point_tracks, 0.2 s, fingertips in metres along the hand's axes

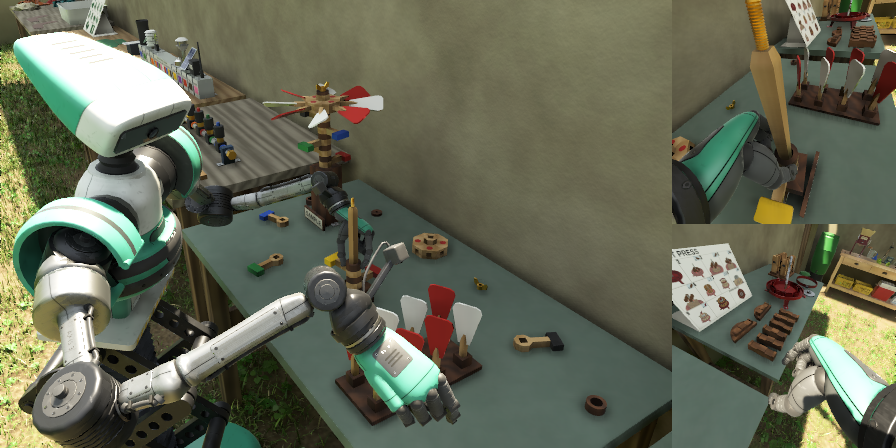R 129 238 774, 36 67 65, 60 37 -71, 32, tips 15 14 124, 16 79 126, 6 43 74, -10 40 66, -21 39 60. L 44 95 1423, -12 99 0, -96 -12 27, 20, tips 14 -22 124, 15 -69 125, 6 -45 63, -10 -43 56, -22 -41 51. Base. Camera 1629, -3 -88 -48
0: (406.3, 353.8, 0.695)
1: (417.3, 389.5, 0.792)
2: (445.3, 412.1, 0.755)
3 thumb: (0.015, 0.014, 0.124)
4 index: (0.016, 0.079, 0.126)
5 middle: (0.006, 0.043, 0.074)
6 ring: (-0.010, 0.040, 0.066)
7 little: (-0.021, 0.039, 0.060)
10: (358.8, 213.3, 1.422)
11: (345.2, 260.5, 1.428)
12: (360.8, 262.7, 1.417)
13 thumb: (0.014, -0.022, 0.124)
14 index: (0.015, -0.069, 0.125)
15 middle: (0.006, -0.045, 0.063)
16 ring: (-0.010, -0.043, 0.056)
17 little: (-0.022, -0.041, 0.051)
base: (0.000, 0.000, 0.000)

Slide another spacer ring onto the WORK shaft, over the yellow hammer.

0: (406.7, 353.8, 0.695)
1: (417.5, 389.4, 0.792)
2: (445.7, 412.2, 0.755)
4 index: (0.016, 0.080, 0.126)
5 middle: (0.006, 0.044, 0.073)
10: (358.8, 213.5, 1.423)
11: (344.9, 260.6, 1.429)
12: (360.8, 262.9, 1.418)
13 thumb: (0.014, -0.020, 0.124)
14 index: (0.015, -0.070, 0.125)
15 middle: (0.006, -0.045, 0.062)
16 ring: (-0.011, -0.042, 0.056)
17 little: (-0.021, -0.041, 0.052)
